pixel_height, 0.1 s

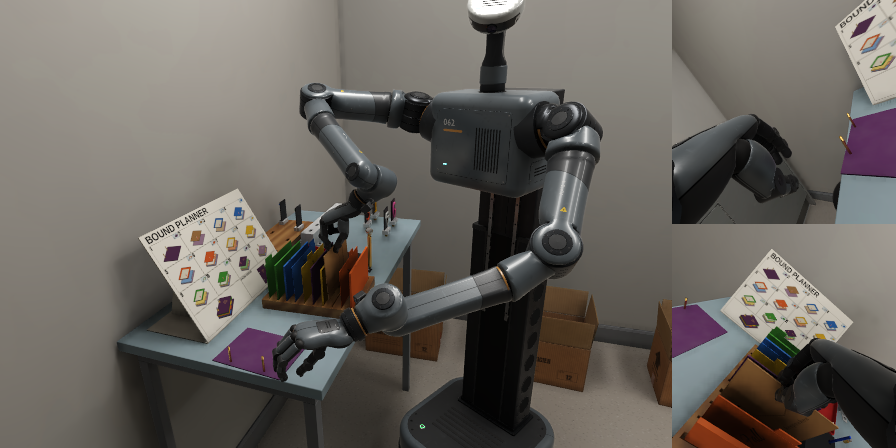R -29 475 1081, -9 100 3, -95 -9 31, 0, tips 16 42 122, 24 54 125, 6 54 124, -13 41 60. L -113 561 710, -50 86 -4, 83 50 27, 26, tips 17 -26 124, 25 -68 125, 6 -68 125, -14 -68 121. Base. Camera 639, -2 35 94, 100 5 0

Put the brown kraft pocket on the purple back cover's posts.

R331239191500500500500t507537478i498478489m500482489r500500499 L291366078500500500499t500500500i500500500m500500500r500500500
